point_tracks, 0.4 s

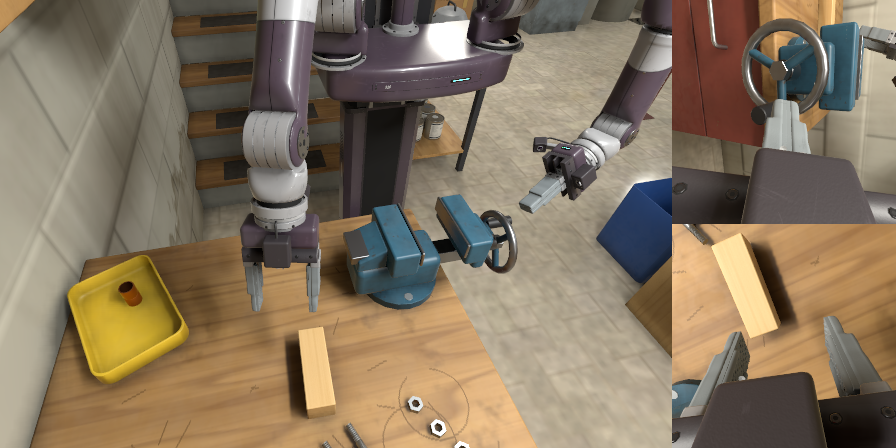R -71 106 540, -1 91 42, -100 -1 1, 68. L 363 -37 719, -76 65 -8, -51 -66 -55, 0. Camera 581, 0 -70 -71
0: (279.6, 220.5, 0.489)
1: (315.5, 298.6, 0.539)
2: (253.2, 297.6, 0.541)
10: (574.5, 162.7, 0.728)
11: (527.7, 199.7, 0.713)
12: (530.2, 207.1, 0.724)

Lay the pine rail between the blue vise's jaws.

0: (301.5, 241.2, 0.494)
1: (340.1, 311.4, 0.550)
2: (278.6, 320.8, 0.540)
10: (574.5, 162.9, 0.728)
11: (527.6, 199.8, 0.713)
12: (530.1, 207.2, 0.724)
